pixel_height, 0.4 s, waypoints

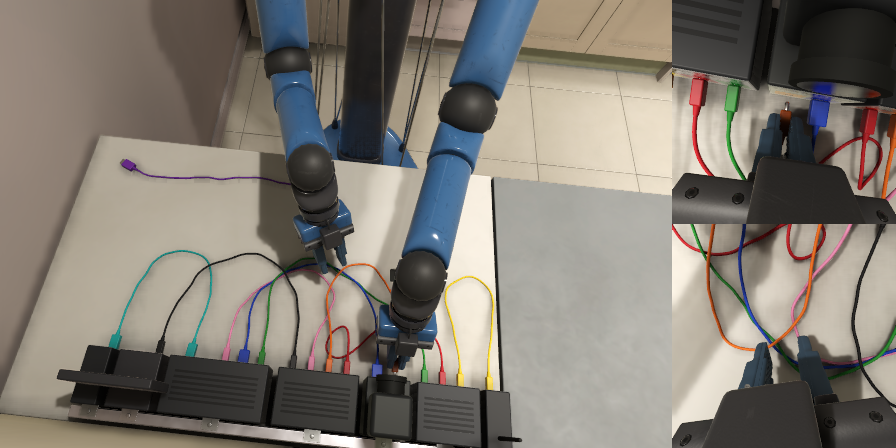R 19 822 287, 18 90 -39, -91 0 -42, 29. L 138 849 109, -5 90 -43, -99 0 10, 10. Base. Camera 888, 3 91 41, 100 -3 0

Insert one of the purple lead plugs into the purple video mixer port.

R332188060501443501500 L395359038500500500490 B500500500
